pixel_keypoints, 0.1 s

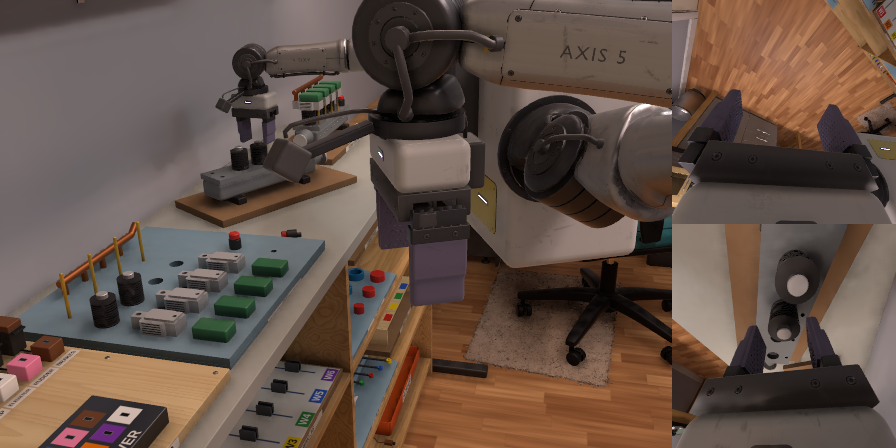R -183 -203 1693, 5 93 37, -90 -12 41, 52. L 64 26 568, 5 93 37, -16 -36 92, 94. Base. Camera 1476, -5 -93 -37

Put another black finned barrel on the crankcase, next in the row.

R410286481430366481401363483 L579322500 B500500500
